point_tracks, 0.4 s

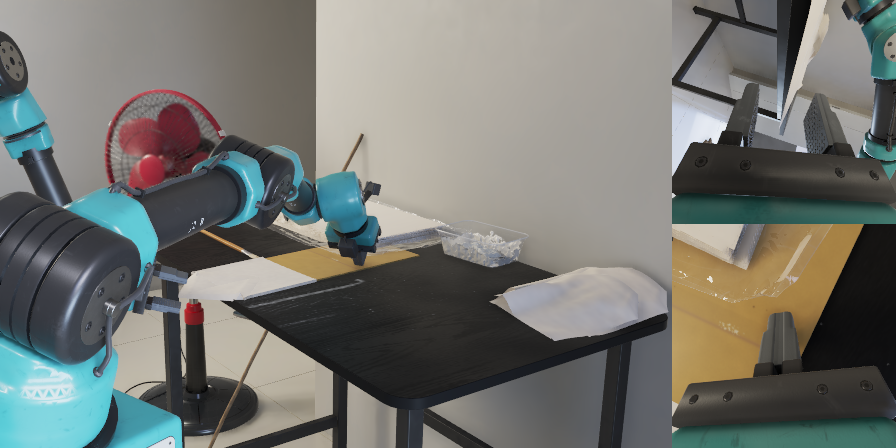R 48 61 1748, 20 60 78, 94 9 -32, 0. L -289 124 1591, 96 23 18, 27 -94 -22, 47. Camera 532, 1 -97 -26
0: (347.7, 217.6, 1.655)
1: (354.5, 253.1, 1.751)
2: (364.0, 254.1, 1.745)
10: (110.5, 276.5, 1.570)
11: (180.7, 274.0, 1.584)
12: (172.3, 307.7, 1.598)

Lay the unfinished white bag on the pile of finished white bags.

0: (347.8, 219.0, 1.655)
1: (354.5, 254.6, 1.751)
2: (364.0, 255.7, 1.745)
10: (131.7, 273.9, 1.576)
11: (199.1, 280.1, 1.594)
12: (195.0, 296.5, 1.601)
